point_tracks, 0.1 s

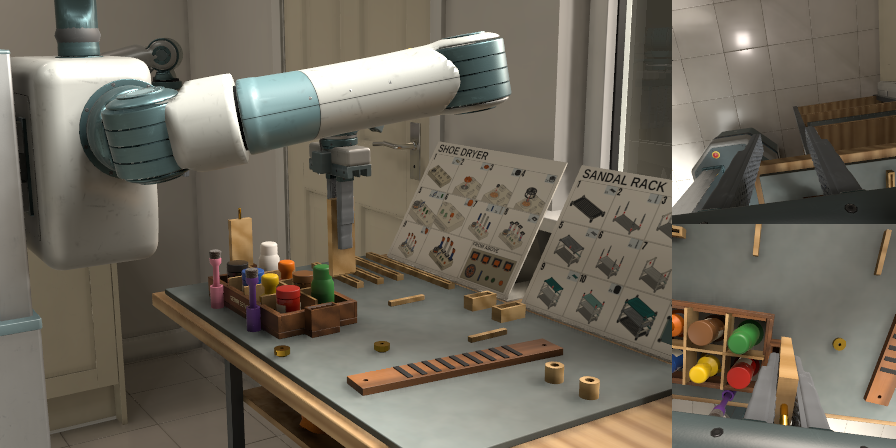R 9 28 1554, 3 98 22, 51 17 -84, 14. L -368 -115 2013, 2 98 21, 86 -12 50, 54. Base. Camera 541, -1 -98 -22
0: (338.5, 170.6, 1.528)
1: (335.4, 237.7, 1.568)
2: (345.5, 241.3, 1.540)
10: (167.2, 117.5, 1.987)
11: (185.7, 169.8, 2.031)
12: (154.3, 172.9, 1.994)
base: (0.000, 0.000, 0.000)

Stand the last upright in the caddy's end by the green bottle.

0: (319.4, 178.3, 1.525)
1: (317.0, 245.7, 1.562)
2: (324.7, 248.8, 1.539)
10: (167.2, 117.5, 1.987)
11: (185.7, 169.9, 2.031)
12: (154.4, 173.0, 1.995)
